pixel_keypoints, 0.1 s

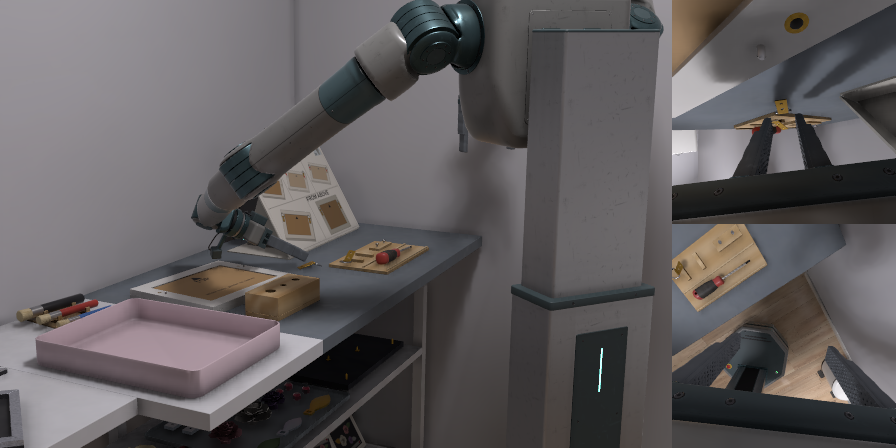R 378 -195 2246, 0 98 21, 91 -8 40, 128. L -92 72 2218, 79 39 47, -43 -19 88, 34. Base. Camera 580, 0 -98 -21

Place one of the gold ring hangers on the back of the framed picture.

R651310500624384500674380500 L426519503462544503471551503 B500500500
